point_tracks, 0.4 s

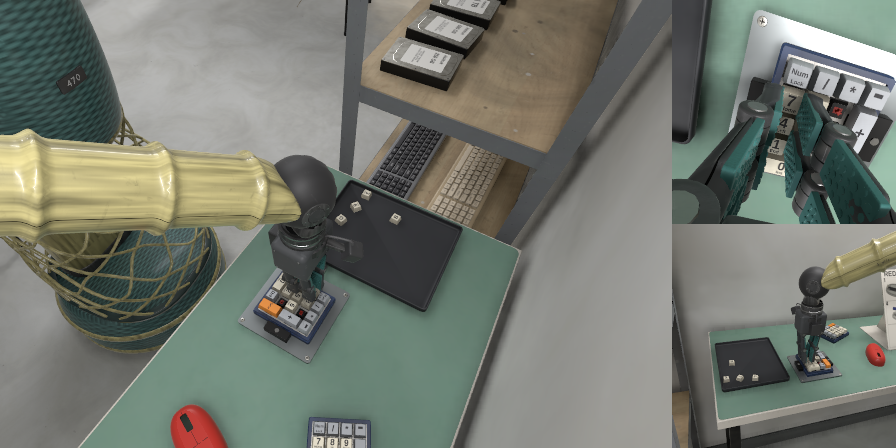R -50 96 677, -4 58 81, -49 70 -52, 14. Camera 658, 3 -58 -81
0: (302.1, 241.6, 0.579)
1: (309.7, 273.7, 0.686)
2: (298.8, 289.5, 0.668)

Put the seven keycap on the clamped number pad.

0: (302.2, 240.8, 0.576)
1: (312.1, 269.6, 0.687)
2: (296.3, 292.5, 0.661)
